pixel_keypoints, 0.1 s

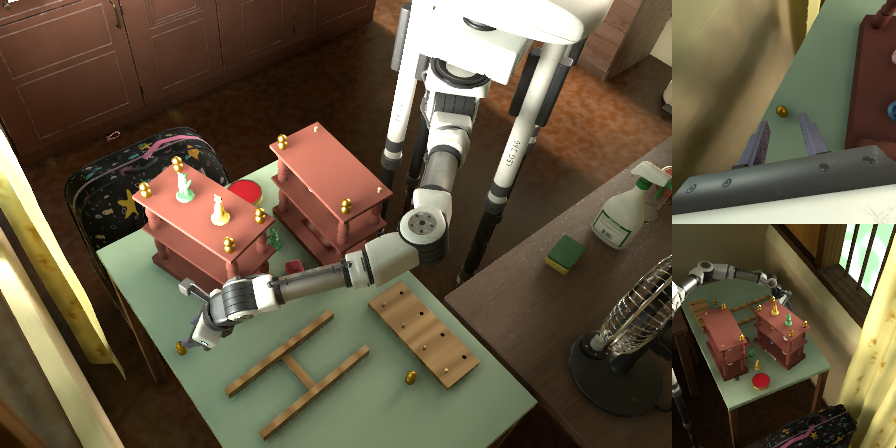R -305 230 1301, -57 40 72, 23 -76 60, 41. Base. Camera 1276, 5 -61 -79

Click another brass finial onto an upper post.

R378647520349691517358653517
